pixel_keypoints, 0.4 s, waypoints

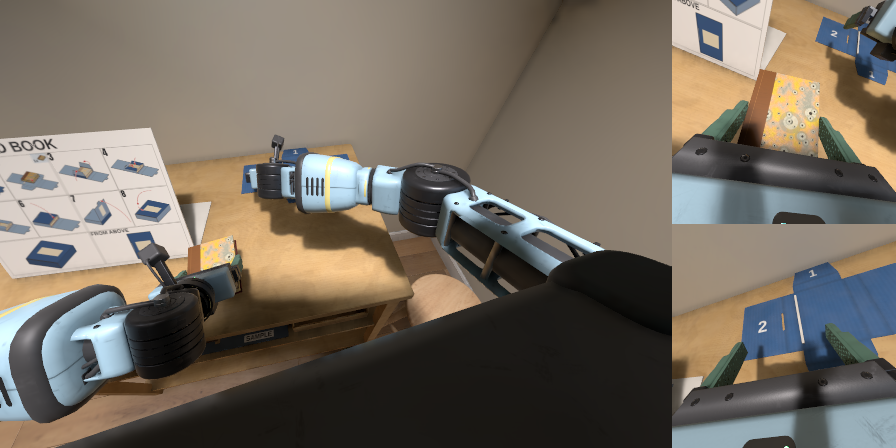R -184 -146 665, -26 -27 93, 96 -12 23, 110. L -257 92 462, -28 -17 94, 93 -27 23, 96. Base. Camera 507, 0 -61 -79

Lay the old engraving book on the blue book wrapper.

R442426507424424522467416495 L357606499402553497348578502 B500500500
